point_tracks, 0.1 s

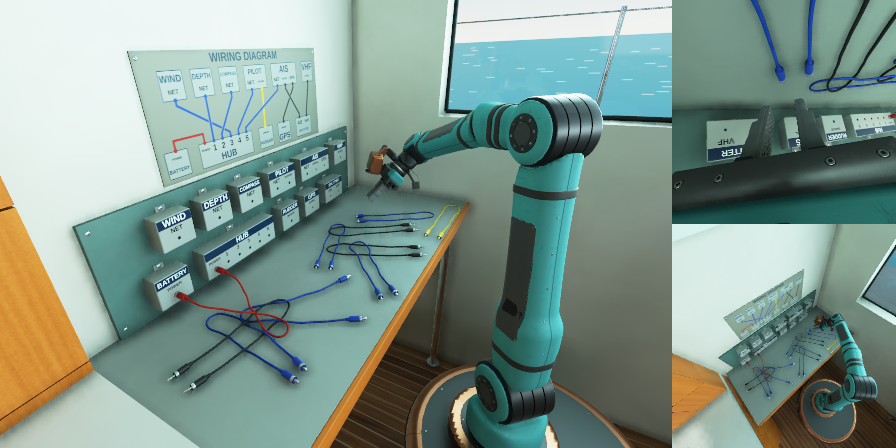R 123 -97 1215, -68 69 26, 9 43 -90, 26. Camera 531, -4 -90 -44
0: (395.3, 170.2, 1.183)
1: (369.2, 192.9, 1.235)
2: (371.6, 197.6, 1.194)

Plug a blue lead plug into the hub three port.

0: (391.1, 175.6, 1.191)
1: (365.3, 198.0, 1.242)
2: (367.5, 202.8, 1.201)
